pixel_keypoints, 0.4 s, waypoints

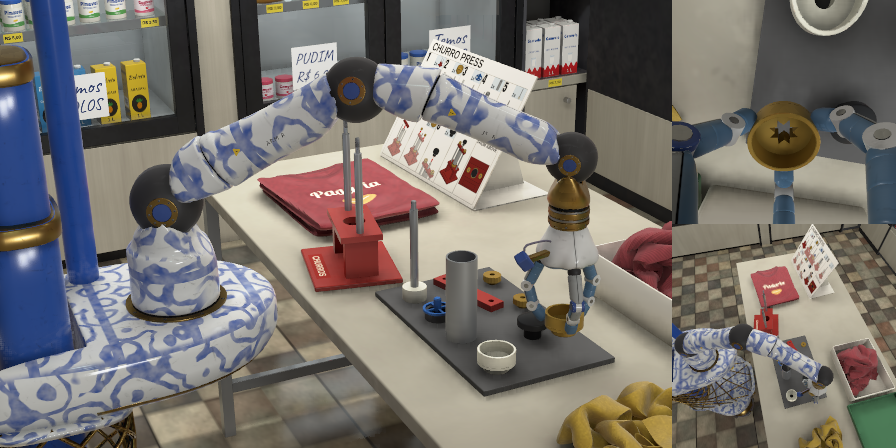R 346 138 1688, 4 93 38, -10 -37 92, 51, tips 0 -34 146, 29 17 146, -30 17 147. Camera 851, -4 -93 -37

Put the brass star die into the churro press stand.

R700412493700536497694514489t500515495i479488491m521488491
